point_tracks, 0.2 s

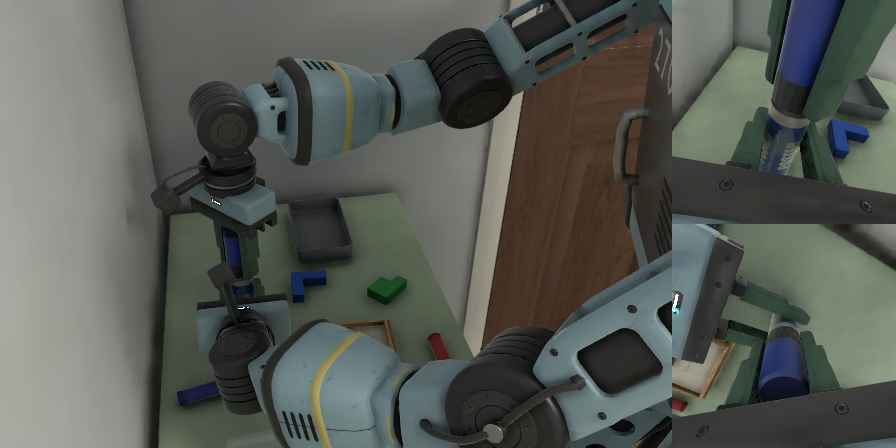R -128 51 877, 1 83 56, -76 -35 54, 32. L -129 90 910, -15 -33 93, 99 -9 13, 30. Base. Camera 1405, -1 -82 -57
0: (229.0, 183.5, 0.810)
1: (252.0, 269.0, 0.863)
2: (225.3, 254.0, 0.891)
10: (243.6, 330.6, 0.798)
11: (259.5, 286.3, 0.913)
12: (222.9, 290.2, 0.906)
base: (0.000, 0.000, 0.000)

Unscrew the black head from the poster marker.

0: (229.1, 183.4, 0.810)
1: (243.9, 264.3, 0.872)
2: (233.4, 258.7, 0.882)
10: (243.5, 330.8, 0.798)
11: (248.6, 287.6, 0.911)
12: (234.0, 289.1, 0.909)
